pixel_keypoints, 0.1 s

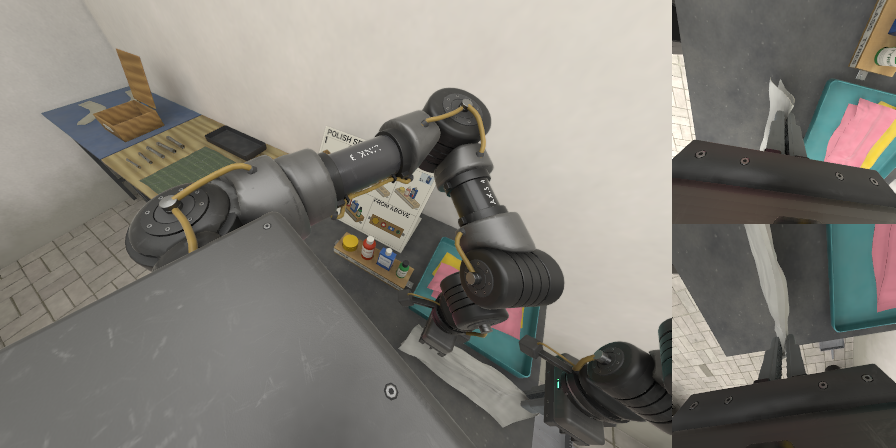R 376 343 433, -5 68 73, 58 -58 58, 8. L 209 247 508, 0 63 78, 58 -63 51, 2. Base. Camera 708, 0 -63 -78

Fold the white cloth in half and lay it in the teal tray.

R749712564698732569699716557 L622605567601629551600637559 B500500500
